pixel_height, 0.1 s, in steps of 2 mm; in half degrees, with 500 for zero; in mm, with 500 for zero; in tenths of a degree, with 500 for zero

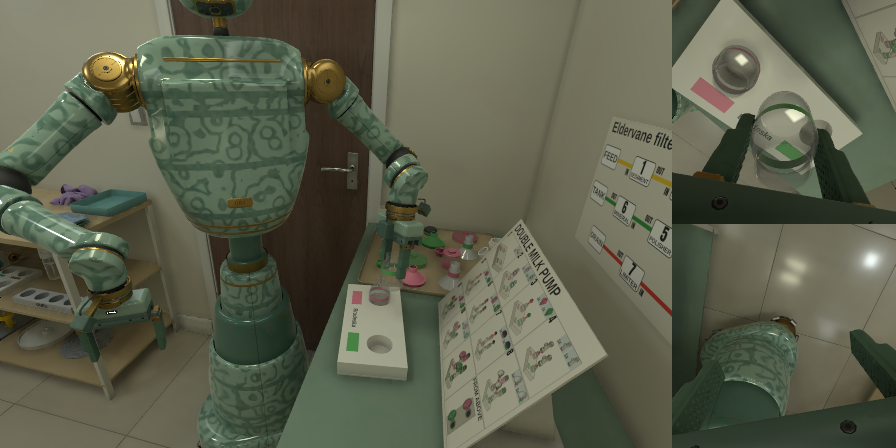R -411 503 523, 0 100 0, -96 0 -27, 110. L 132 408 673, -8 99 -14, 44 -9 -90, 51. Base. Camera 1366, 0 40 91, 100 0 0

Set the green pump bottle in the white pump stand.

R128347432 L389287472505450503490 B500500500
